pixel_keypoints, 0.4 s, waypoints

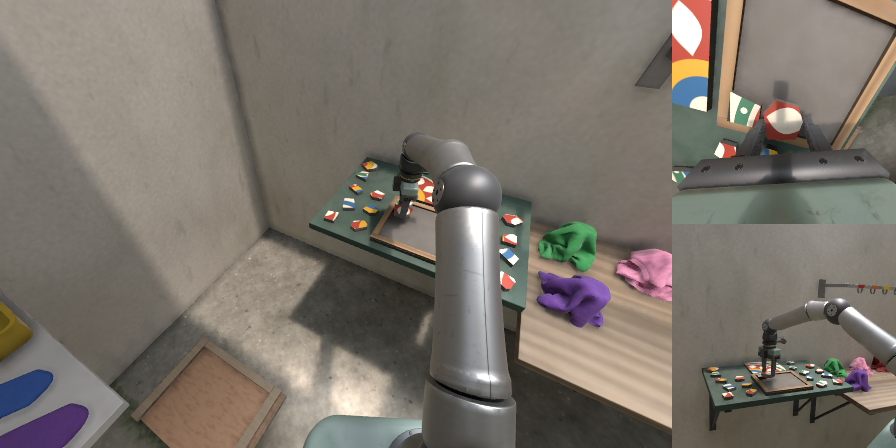R 222 -54 915, 0 72 70, -12 69 -71, 53. Camera 665, 0 -72 -70

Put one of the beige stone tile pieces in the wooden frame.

R570427510565462504561480516
